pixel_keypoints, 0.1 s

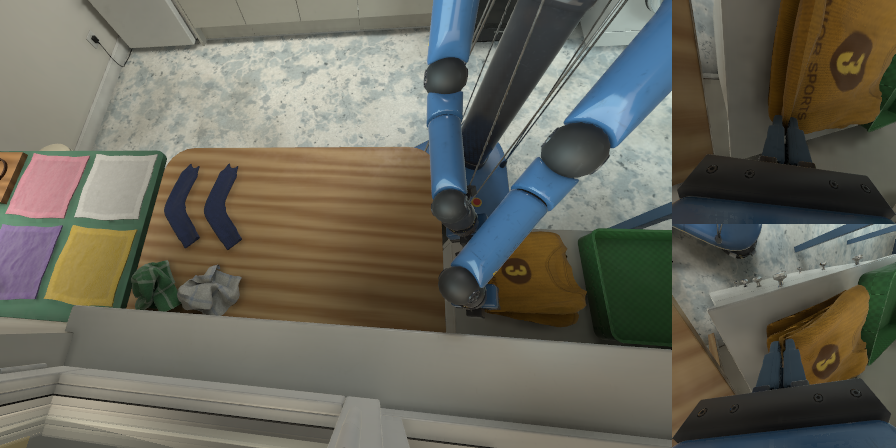R 386 50 810, 62 40 68, 77 -14 -62, 8. L 375 201 761, 59 35 72, 80 -12 -59, 8. Base. Camera 1028, -12 -32 -94

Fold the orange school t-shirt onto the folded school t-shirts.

R627500499633528506651524492 L634604500657617493637617507 B500500500
